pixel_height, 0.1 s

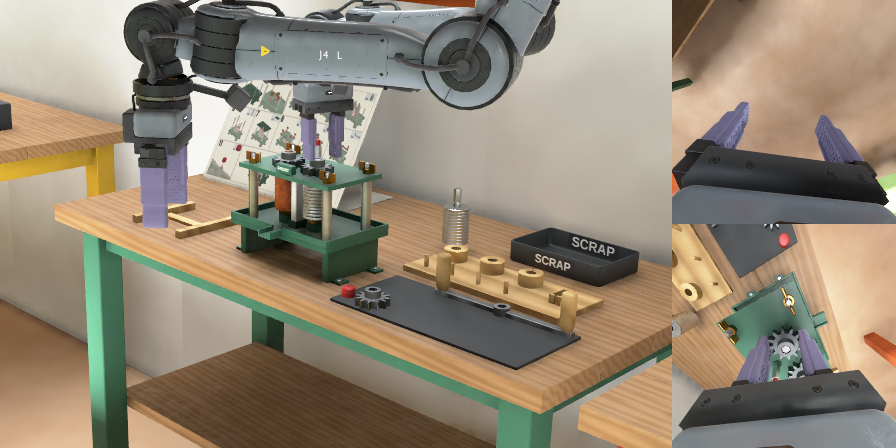R -14 454 1903, 0 100 0, -87 0 -49, 41. L -197 379 1297, 0 100 0, -9 0 -100, 94. Camera 673, 1 29 96, 100 -2 0

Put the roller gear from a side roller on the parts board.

R317154208500498500500 L165204293500500500500
